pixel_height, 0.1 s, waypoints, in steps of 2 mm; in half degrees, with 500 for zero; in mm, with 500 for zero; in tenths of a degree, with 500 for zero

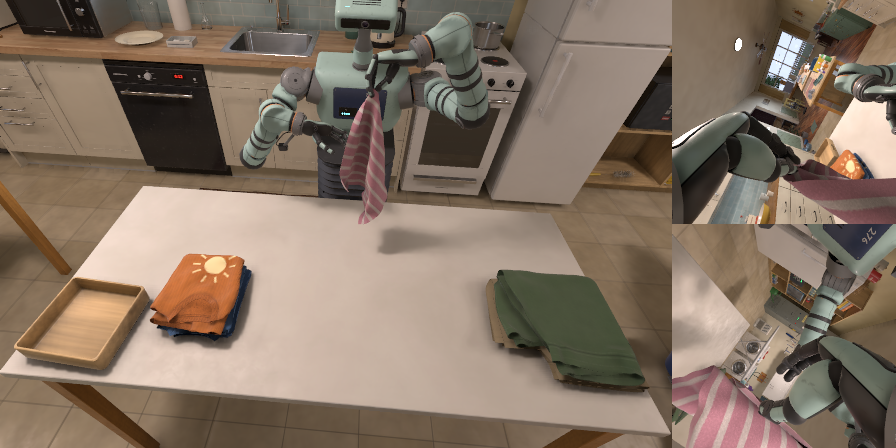R 19 523 847, 63 29 -72, 76 -2 65, 36, tips 13 15 104, 17 63 105, 3 63 105. L 88 328 767, -43 84 -33, 90 42 -9, 0, tips 11 -36 104, 18 -38 104, 3 -37 105. Base. Camera 1610, 2 70 72, 100 -2 0

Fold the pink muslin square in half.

R342151540498500500501t499500500i500500500m500500500 L370091641500500500501t507467480i497521487m501511493 B500500500
